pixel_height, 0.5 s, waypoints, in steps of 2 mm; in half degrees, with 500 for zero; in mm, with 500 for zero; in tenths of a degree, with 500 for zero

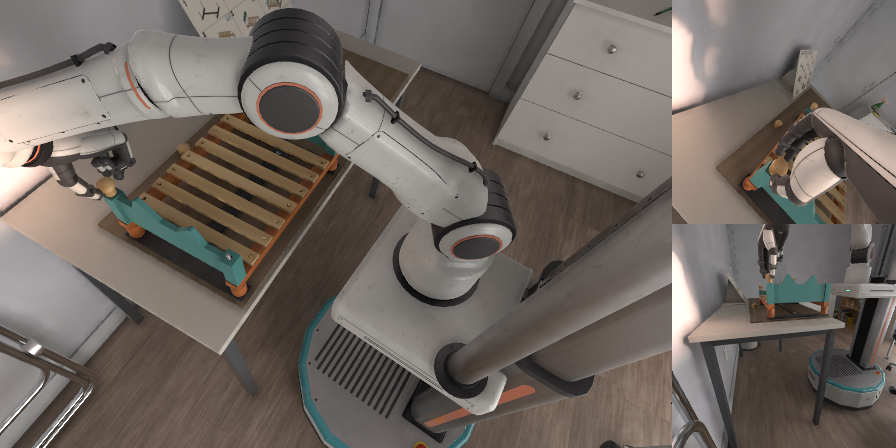R -406 629 477, 1 100 -1, 25 0 97, 34, tips 21 39 176, 33 95 178, 8 95 178, -14 56 90, -30 56 83. Base. Camera 1617, 7 84 54, 100 -8 0

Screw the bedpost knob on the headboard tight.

R102180494500398501491t500504500i500494500m500495500r499502504l500500502 B500500500
